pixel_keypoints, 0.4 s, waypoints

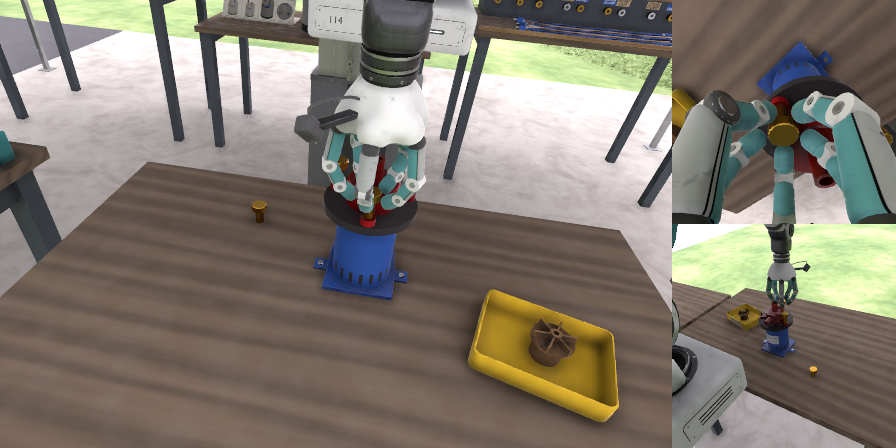R 44 -43 526, -5 73 68, 29 -64 71, 31, tips 0 -24 146, 23 -7 147, 13 19 147, -14 19 147, -23 -7 147. Base. Camera 475, 7 -79 -60

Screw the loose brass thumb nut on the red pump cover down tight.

R547317500531458516537439485t500507500i493503499m495493499r504493499l508503499 B500500500
